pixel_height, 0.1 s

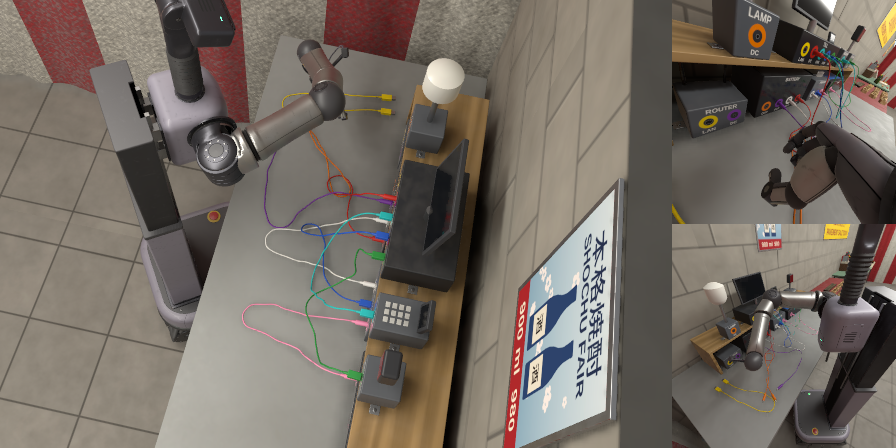R 145 1685 1135, 45 89 9, 17 1 -99, 15, tips 14 20 91, 14 59 91, 5 37 62, -9 34 55. Base. Camera 1816, 6 91 42, 100 -7 0

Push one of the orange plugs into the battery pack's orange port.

R344109131500500500501t500499500i500500500m500500500r500500499 B507480560
